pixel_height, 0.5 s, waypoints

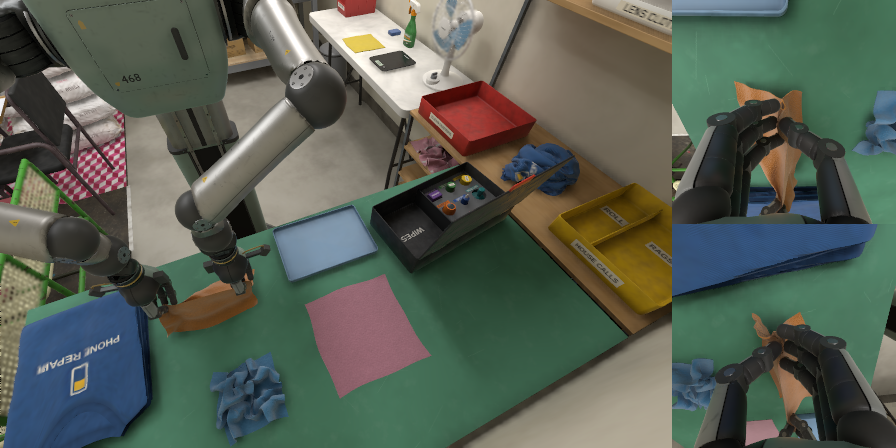R -427 723 285, 1 100 -1, -30 1 95, 0, tips 0 -12 145, 23 1 144, 0 6 148, -23 0 146. L -243 730 343, 0 100 0, 30 0 -95, 0, tips 0 3 144, 23 -13 145, 0 -14 147, -23 -5 145. Base. Camera 820, 0 81 59, 100 0 0

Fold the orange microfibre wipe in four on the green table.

R156305137500496500499t500512495i500500500m500489496r500497499 L240281132500496500501t500491495i500500500m500508497r500503499 B500500500
